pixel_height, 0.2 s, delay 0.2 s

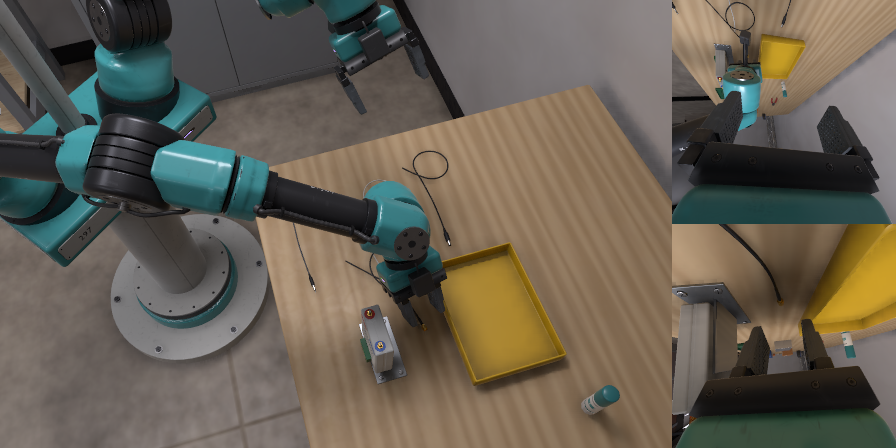R 95 877 336, 27 81 -52, 89 -1 45, 42. L 44 614 590, 41 82 -40, 89 -25 39, 94. Camera 939, -5 87 50, 100 6 0

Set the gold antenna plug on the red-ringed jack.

R422309053501500501497 L388085324
